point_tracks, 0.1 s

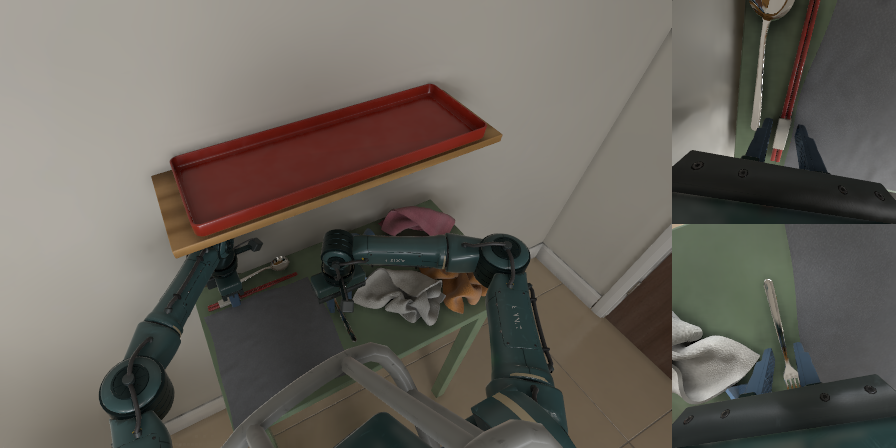R 6 187 919, 1 67 74, -91 32 -27, 28. L -247 171 943, -1 65 76, 44 69 -58, 32. Base. Camera 836, -1 -67 -75
0: (337.2, 273.7, 0.829)
1: (346.8, 299.2, 0.925)
2: (328.3, 306.9, 0.912)
10: (222.0, 265.9, 0.852)
11: (235.4, 302.8, 0.928)
12: (229.1, 285.5, 0.958)
base: (0.000, 0.000, 0.000)

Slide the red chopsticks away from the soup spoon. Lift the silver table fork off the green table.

0: (337.4, 275.0, 0.832)
1: (346.9, 300.2, 0.928)
2: (328.5, 307.9, 0.915)
10: (222.0, 267.0, 0.853)
11: (235.4, 303.7, 0.930)
12: (229.1, 286.3, 0.960)
